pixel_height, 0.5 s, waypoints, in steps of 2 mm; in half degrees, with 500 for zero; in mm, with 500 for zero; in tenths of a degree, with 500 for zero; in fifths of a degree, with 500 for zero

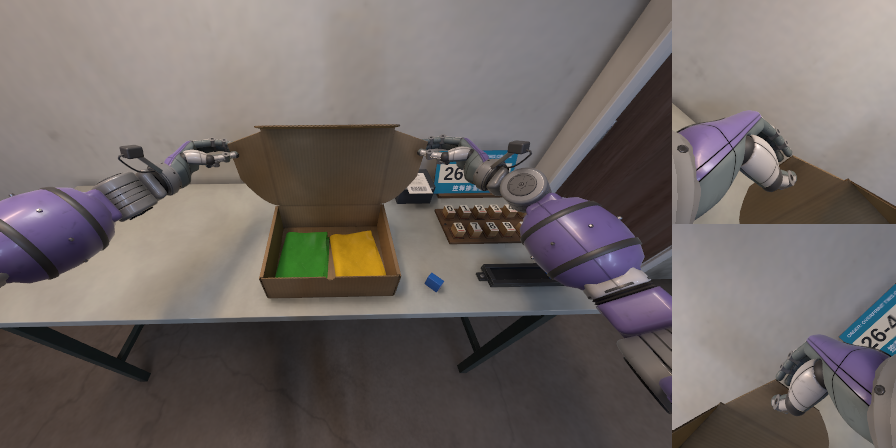R 212 284 523, -90 14 41, 42 0 91, 22, tips 15 28 125, 24 64 126, 6 66 125, -10 40 66. L -247 285 514, 88 14 46, 46 0 -89, 22, tips 15 -28 125, 23 -65 126, 6 -66 126, -10 -40 66. Base. Head 0 46. Camera 1385, 0 72 70, 100 0 0

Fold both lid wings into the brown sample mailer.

R415148551500500500482t500509500i500489500m500490500r500500500 L239150550500500500479t500490500i500513500m500512500r500500499
